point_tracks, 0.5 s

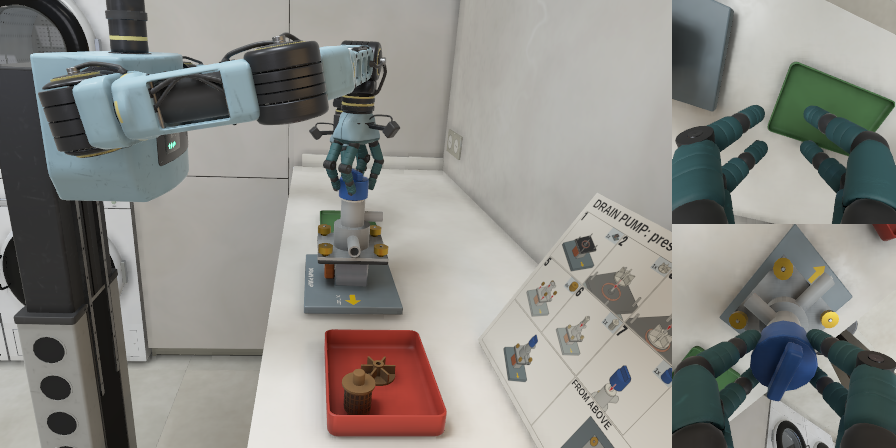R 34 -77 953, -4 94 34, -68 22 -70, 37, tips 19 -27 131, 19 27 131, -19 27 130, -19 -27 131. L 22 -105 1193, -4 94 33, -38 -32 87, 33, tips 18 24 131, 19 -24 131, -19 -23 131, -19 24 131. Base. Camera 463, 4 -94 -34
0: (356.3, 118.2, 0.912)
1: (362.7, 179.8, 0.973)
2: (342.9, 184.9, 0.932)
3: (0.019, -0.027, 0.131)
4: (0.019, 0.027, 0.131)
5: (-0.019, 0.027, 0.130)
6: (-0.019, -0.027, 0.131)
10: (346.7, 127.6, 1.153)
11: (340.1, 176.0, 1.216)
12: (349.0, 181.3, 1.170)
13: (0.018, 0.024, 0.131)
14: (0.019, -0.024, 0.131)
15: (-0.019, -0.023, 0.131)
16: (-0.019, 0.024, 0.131)
base: (0.000, 0.000, 0.000)

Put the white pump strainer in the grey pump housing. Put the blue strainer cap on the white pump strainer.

0: (356.0, 123.4, 0.915)
1: (359.9, 185.3, 0.970)
2: (345.3, 189.1, 0.940)
3: (0.018, -0.013, 0.127)
4: (0.021, 0.004, 0.123)
5: (-0.017, 0.004, 0.122)
6: (-0.017, -0.003, 0.123)
10: (346.7, 127.7, 1.153)
11: (340.1, 176.0, 1.216)
12: (349.0, 181.4, 1.170)
14: (0.019, -0.025, 0.131)
15: (-0.019, -0.024, 0.131)
